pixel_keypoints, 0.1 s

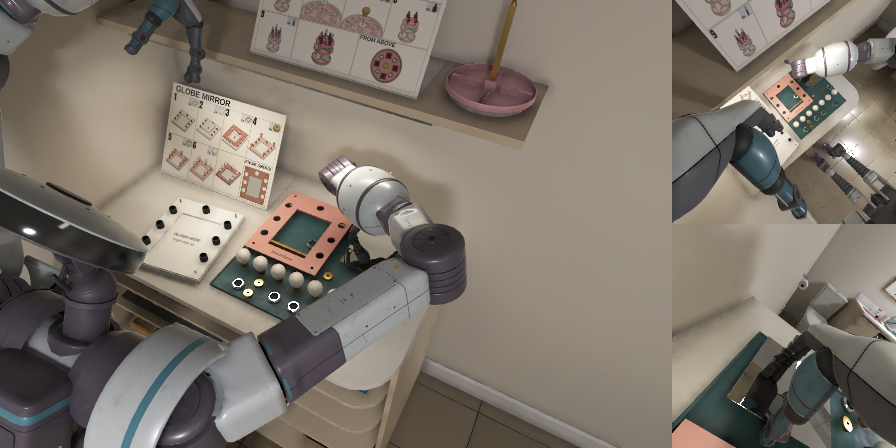R 117 58 1347, -3 73 68, 92 29 -28, 119, tips 21 -17 150, 30 133 152, 6 131 154. L -336 -322 923, -30 95 8, -53 -10 -84, 119, tips 21 14 152, 30 -130 154, 6 -130 154. Base. Camera 1017, 3 -71 -70

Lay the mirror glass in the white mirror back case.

R544476491519514491561533493t501515504i500488504m500497500 L346166499298234499357275499 B500500500
